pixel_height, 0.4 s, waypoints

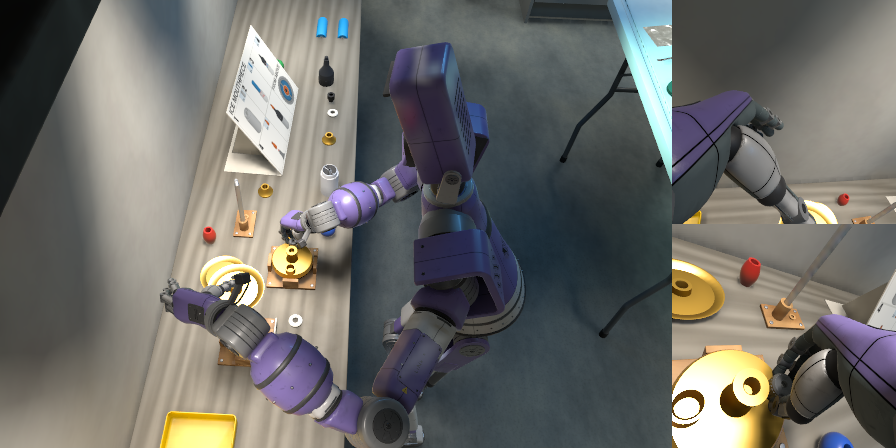R -95 1450 1000, 0 100 -1, -73 1 68, 19, tips 14 29 124, 24 63 125, 6 62 124, -10 40 60. L -246 1047 617, -2 64 76, 100 0 3, 96, tips 15 12 123, 21 -106 124, 4 -106 125, -13 -107 122. Base. Camera 1522, 1 81 59, 100 -2 0

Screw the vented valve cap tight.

R293241072501521499485t503512497i499494498m500496498r500502496 L200284475 B500500500
